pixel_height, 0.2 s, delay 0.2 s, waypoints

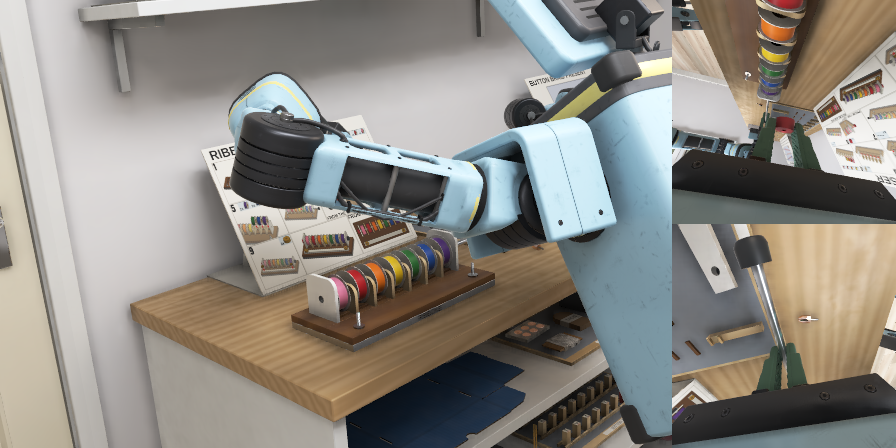R 323 462 1535, -15 98 -14, 67 -1 -74, 9. L 12 306 1313, 51 71 49, -68 0 73, 23. Base. Camera 523, -2 28 96, 100 8 0

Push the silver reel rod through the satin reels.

R509220061500500499491 L357180217499500501489 B500500500
